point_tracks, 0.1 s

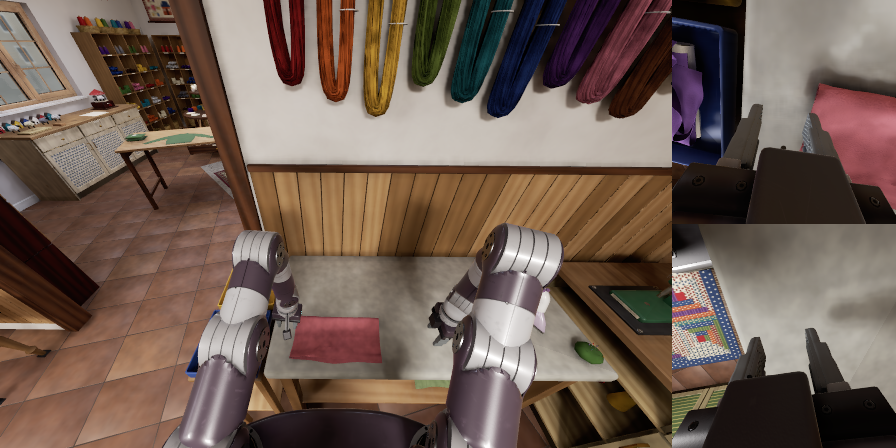R 329 365 742, -6 75 66, 0 -66 75, 46. L -181 373 843, -14 71 69, 99 13 7, 46. Base. Camera 1718, 1 -78 -63
0: (448.7, 315.9, 0.662)
1: (437.8, 343.7, 0.717)
2: (431.2, 323.3, 0.766)
10: (286.6, 308.0, 0.760)
11: (295.6, 323.1, 0.845)
12: (277.9, 321.2, 0.841)
base: (0.000, 0.000, 0.000)

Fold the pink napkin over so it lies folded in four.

10: (286.7, 308.7, 0.757)
11: (295.7, 325.8, 0.837)
12: (277.9, 324.0, 0.833)
